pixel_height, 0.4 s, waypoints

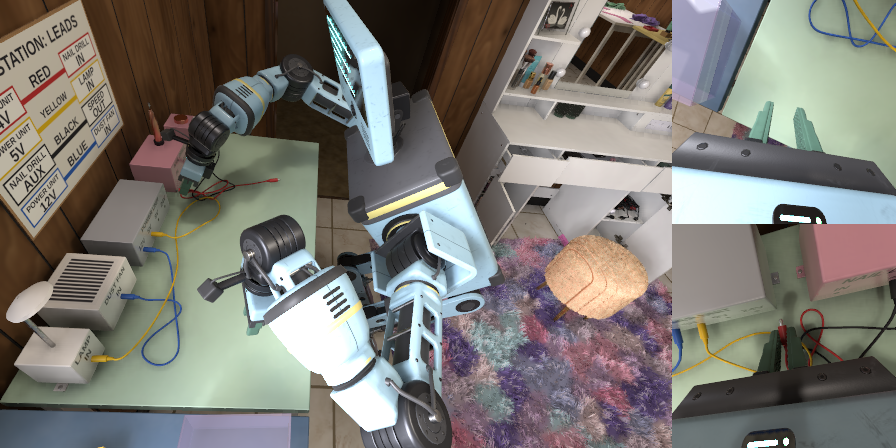R -324 659 714, -42 91 0, -2 -1 100, 10. L -75 588 305, -18 98 -6, -31 0 95, 30. Base. Camera 729, 10 72 69, 99 -14 0

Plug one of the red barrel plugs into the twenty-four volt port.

R181197055500500500490 L250319141500500501500 B500500500
